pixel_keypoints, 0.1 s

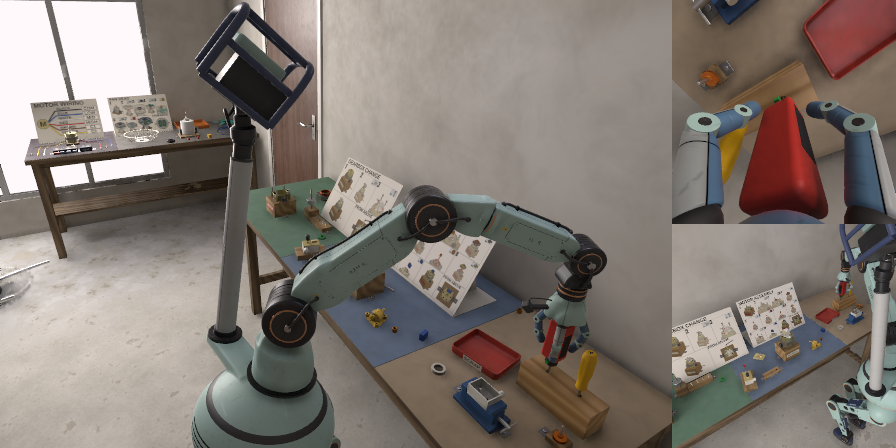R 525 293 1057, -1 90 44, 52 -37 77, 59, tips 0 -39 147, 32 19 147, -32 18 147. Base. Camera 865, 1 -90 -43

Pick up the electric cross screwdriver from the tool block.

R727625505714697513717675497t500513500i489494500m511494500 B500500500
